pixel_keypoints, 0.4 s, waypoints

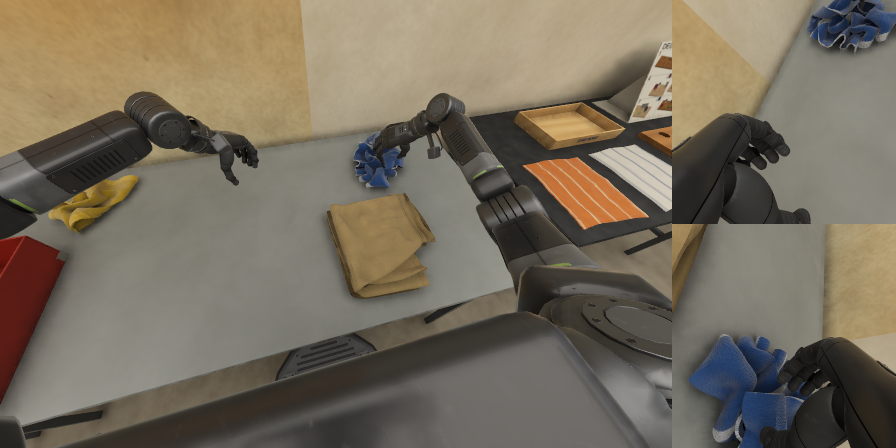R 184 -231 757, 8 22 97, -99 -7 10, 46, tips 15 16 124, 21 78 125, 4 77 125, -12 78 121, -28 80 109. L -242 -138 589, -1 56 83, -42 75 -51, 58, tips 15 -10 124, 21 -83 125, 4 -83 125, -13 -83 122, -27 -86 109. Base. Head -14 54. Camera 595, 1 -56 -83

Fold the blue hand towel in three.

R555379553561407546539407546t500500500i500500500m500499500r500500500l500500500 L390359500399433504416408497i500499500m500499500r500500500l500500500 B500500500
